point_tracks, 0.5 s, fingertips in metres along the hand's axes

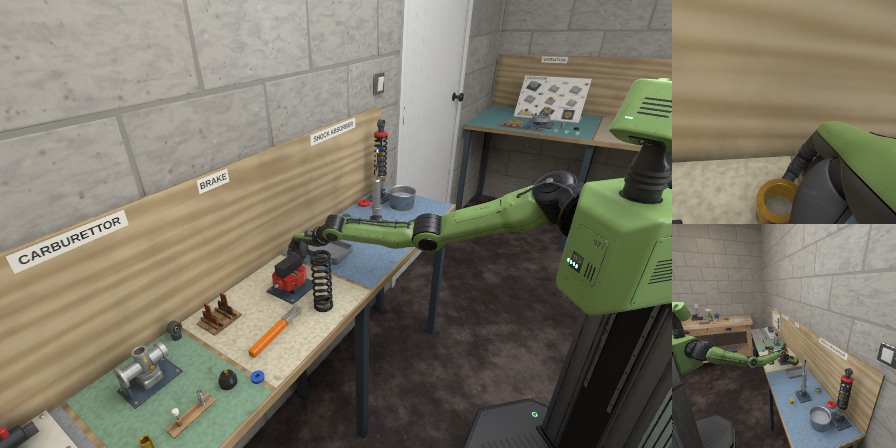R -148 125 1328, -42 86 30, -47 -49 73, 27, tips 15 17 124, 14 75 125, 6 44 65, -10 41 58. Base. Camera 768, -3 -88 -48
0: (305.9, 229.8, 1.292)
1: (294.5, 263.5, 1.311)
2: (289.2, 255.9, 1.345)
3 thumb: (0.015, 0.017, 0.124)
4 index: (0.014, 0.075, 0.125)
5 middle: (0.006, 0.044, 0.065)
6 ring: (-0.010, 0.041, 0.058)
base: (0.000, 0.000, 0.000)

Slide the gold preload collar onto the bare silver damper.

0: (308.3, 207.0, 1.220)
1: (294.3, 241.3, 1.245)
2: (290.9, 236.0, 1.269)
3 thumb: (0.015, 0.032, 0.121)
4 index: (0.016, 0.060, 0.123)
5 middle: (0.006, 0.045, 0.063)
6 ring: (-0.010, 0.042, 0.057)
